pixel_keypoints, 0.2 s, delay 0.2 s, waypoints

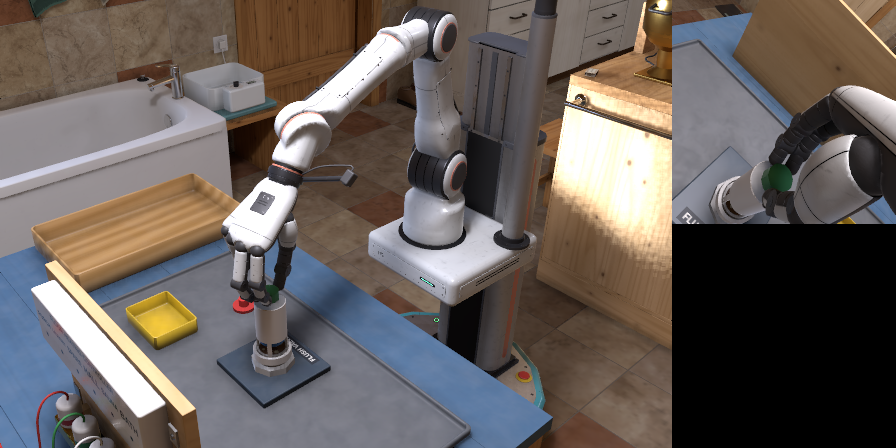R -120 116 1318, 0 85 52, -59 42 -69, 27, tips 21 42 176, 34 91 177, 9 91 178, -15 60 80, -31 60 72. Base. Camera 972, 0 -86 -51

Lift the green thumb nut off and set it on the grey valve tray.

R429508501435585498430600502t500516496i499495499m500493497r500500500l501500500 B500500500
